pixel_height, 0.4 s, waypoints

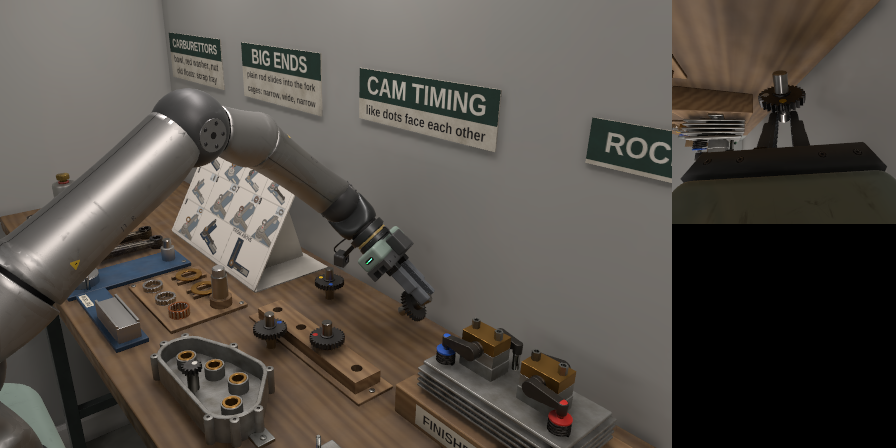R 151 505 922, 68 66 -34, 44 0 90, 16. Camera 597, 0 38 93, 100 1 0

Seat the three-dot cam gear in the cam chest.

R415280119521500537484
